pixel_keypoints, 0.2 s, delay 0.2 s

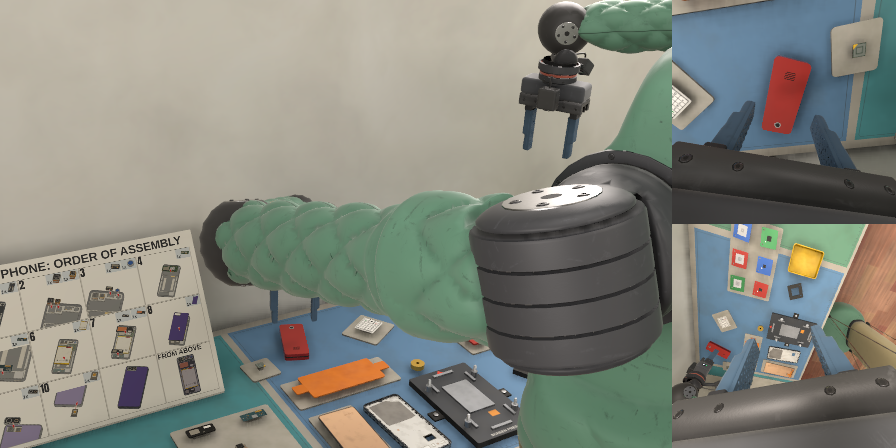R 374 -137 1546, -4 91 41, 84 25 -48, 62. L -82 178 1716, -4 91 41, -99 3 -17, 66. Base. Camera 942, 4 -91 -41

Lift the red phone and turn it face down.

R718285500 L459579510 B500500500
